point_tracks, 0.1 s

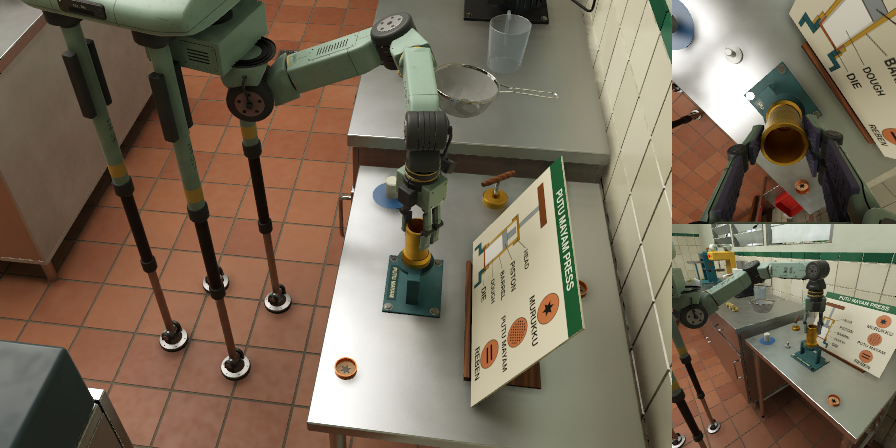R 162 13 1345, 3 71 70, 67 51 -54, 47. Base. Camera 1131, -3 -71 -70
0: (420.3, 184.2, 1.260)
1: (404.6, 221.1, 1.363)
2: (429.5, 238.4, 1.327)
base: (0.000, 0.000, 0.000)

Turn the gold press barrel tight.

0: (420.3, 184.5, 1.261)
1: (412.9, 220.3, 1.365)
2: (420.9, 239.9, 1.326)
